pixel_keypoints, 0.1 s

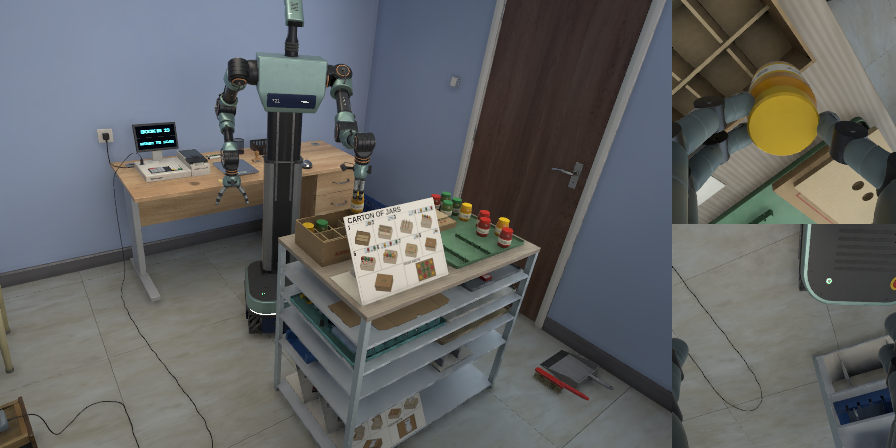R -529 -114 2255, -8 89 45, 95 -7 30, 126, tips 0 -75 146, 12 74 147, -12 74 147. L 92 -126 1824, -6 80 59, 12 -58 80, 39, tips 0 29 145, 12 -27 146, -12 -27 146. Base. Camera 1751, 9 -89 -45

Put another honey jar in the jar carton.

R396433500382466500411464500i500500500m500500500 L517414496516449493515457500t500479493i500518495m500520494 B500500500
